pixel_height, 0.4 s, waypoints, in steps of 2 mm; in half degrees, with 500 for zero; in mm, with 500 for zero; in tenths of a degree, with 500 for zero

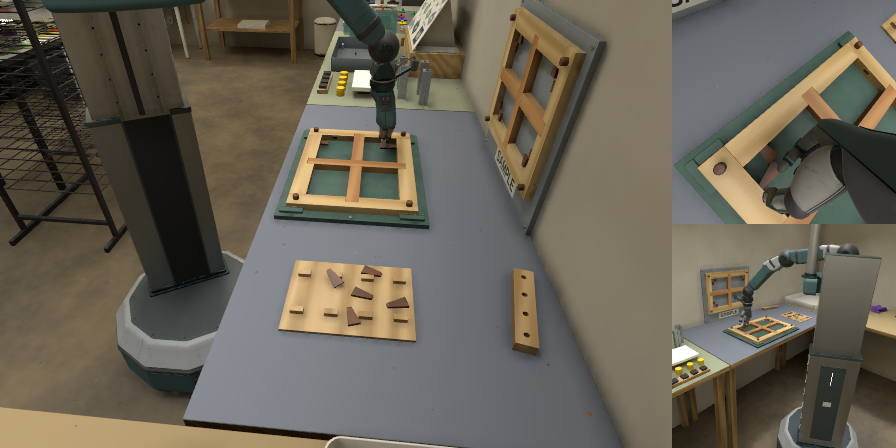R 144 500 1074, 3 79 61, 3 61 -80, 13, tips 15 27 124, 15 67 126, 7 44 74. Base. Camera 1366, 1 62 79, 100 -1 0

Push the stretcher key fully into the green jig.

R384129434500512505501t500500500i499500499m500500500 B500500500
